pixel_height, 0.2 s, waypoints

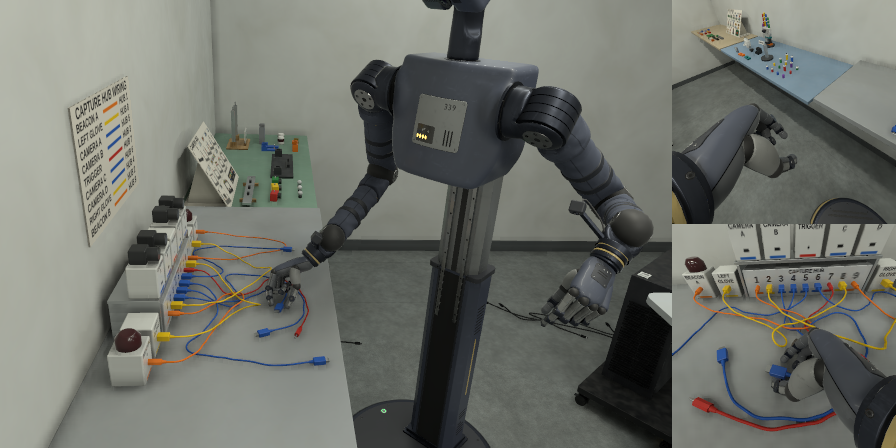R -112 757 1212, -13 79 -60, -98 0 22, 16, tips 15 25 125, 15 68 126, 7 43 74, -10 40 66, -21 39 59. L 423 534 852, -49 85 19, 36 0 93, 17, tips 15 -24 124, 15 -69 126, 6 -43 74, -9 -40 66, -21 -39 60. Base. Camera 776, 2 40 92, 100 -5 0

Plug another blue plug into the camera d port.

R278303014500500500499t500500500i500500500m500500499r500500500l501500499 L546314241500500500501t500500500i500500500m500500500r500500500l500500499 B500500500
